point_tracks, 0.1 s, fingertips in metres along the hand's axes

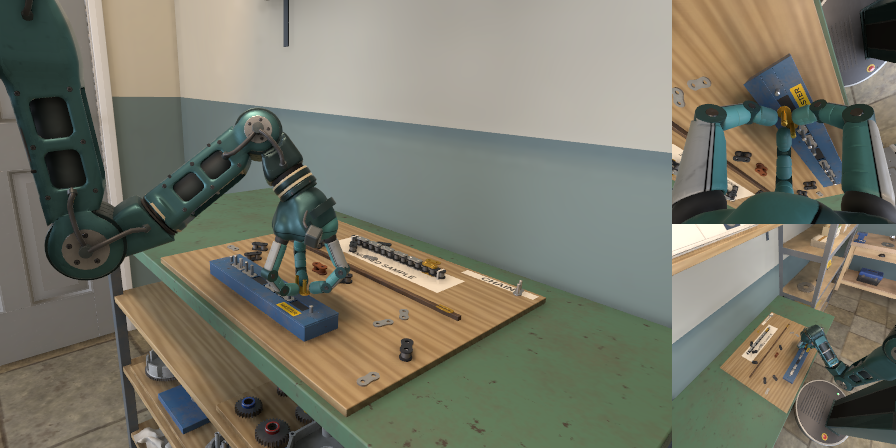R -49 103 697, -3 95 30, -94 -12 30, 19, tips 0 -17 136, 16 9 136, -15 9 136. Base. Camera 368, 3 -95 -30
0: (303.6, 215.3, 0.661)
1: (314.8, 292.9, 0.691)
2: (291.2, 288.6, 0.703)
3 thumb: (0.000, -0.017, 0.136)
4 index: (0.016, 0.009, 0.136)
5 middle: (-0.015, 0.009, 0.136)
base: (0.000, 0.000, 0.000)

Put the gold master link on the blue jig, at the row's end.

0: (302.7, 222.2, 0.665)
1: (309.5, 298.4, 0.697)
2: (295.1, 295.6, 0.704)
3 thumb: (0.000, -0.016, 0.135)
4 index: (0.011, 0.006, 0.132)
5 middle: (-0.012, 0.008, 0.135)
